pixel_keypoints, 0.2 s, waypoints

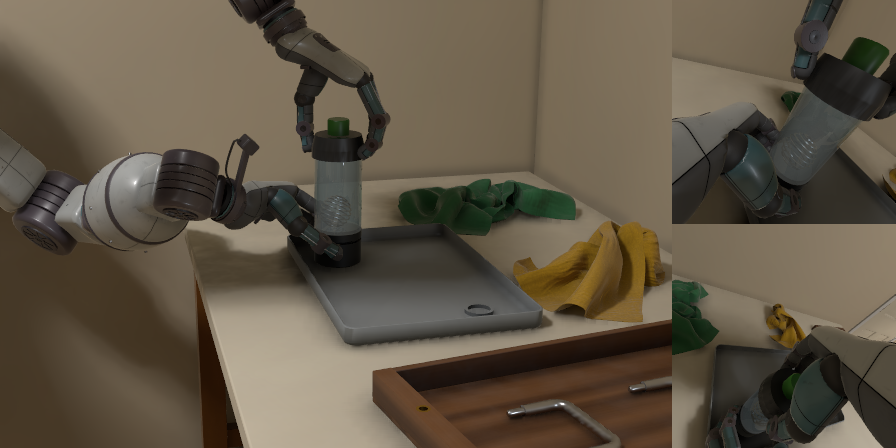R 4 -119 1492, 0 96 29, 94 10 -33, 69, tips 20 13 153, 30 102 154, 6 103 154. L -3 24 1534, 82 57 9, -8 28 -96, 62, tips 21 -15 153, 30 -98 154, 5 -98 154. Camera 498, 0 -96 -29

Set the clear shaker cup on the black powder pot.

R502257501484374507522384496t505536494i499476497m500487498 L431455500494532504498513495t503464493i500522496m501515497
